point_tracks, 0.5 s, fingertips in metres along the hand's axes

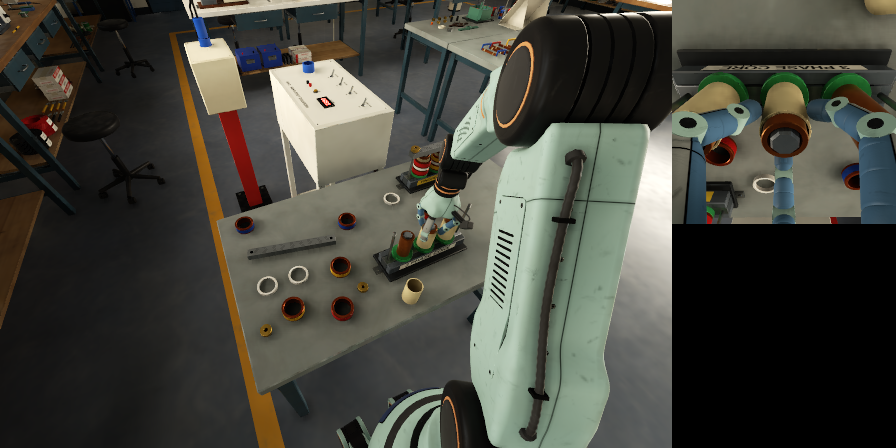R 260 16 772, 0 65 76, -100 -7 6, 46, tips 0 -31 146, 27 16 146, -27 15 147. Base. Camera 709, 0 -65 -76
0: (441.3, 197.7, 0.681)
1: (440.8, 229.7, 0.770)
2: (416.7, 227.9, 0.774)
3 thumb: (0.000, -0.031, 0.146)
4 index: (0.027, 0.016, 0.146)
5 middle: (-0.027, 0.015, 0.147)
base: (0.000, 0.000, 0.000)

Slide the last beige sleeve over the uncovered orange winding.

0: (443.5, 201.5, 0.603)
1: (444.5, 236.8, 0.691)
2: (413.9, 234.5, 0.696)
3 thumb: (0.000, -0.036, 0.146)
4 index: (0.031, 0.018, 0.146)
5 middle: (-0.031, 0.018, 0.147)
